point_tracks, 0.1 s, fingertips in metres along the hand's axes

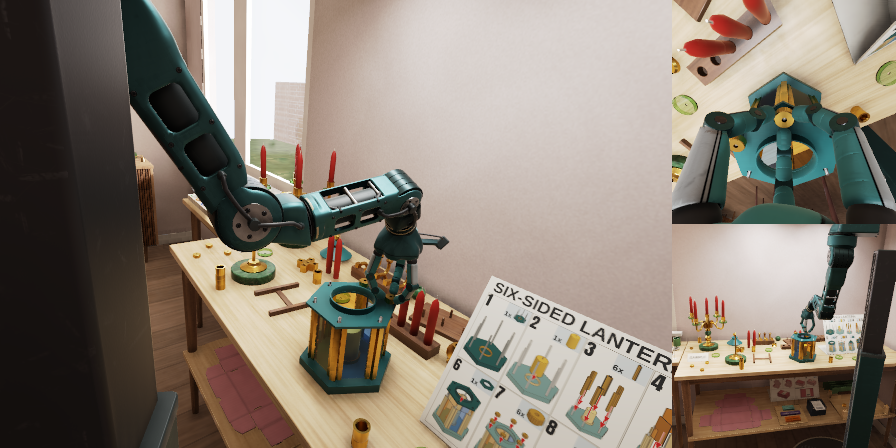R 117 146 739, -9 94 32, -41 26 -87, 23, tips 0 -21 151, 17 10 152, -17 10 151. Base. Camera 544, 9 -94 -33
0: (398.3, 239.5, 0.700)
1: (392.9, 287.9, 0.758)
2: (387.3, 296.8, 0.720)
3 thumb: (0.000, -0.021, 0.151)
4 index: (0.017, 0.010, 0.152)
5 middle: (-0.017, 0.010, 0.151)
base: (0.000, 0.000, 0.000)

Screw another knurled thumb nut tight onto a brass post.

0: (398.8, 240.6, 0.701)
1: (388.7, 287.7, 0.761)
2: (392.2, 298.9, 0.718)
3 thumb: (0.000, -0.022, 0.151)
4 index: (0.017, 0.009, 0.151)
5 middle: (-0.018, 0.011, 0.151)
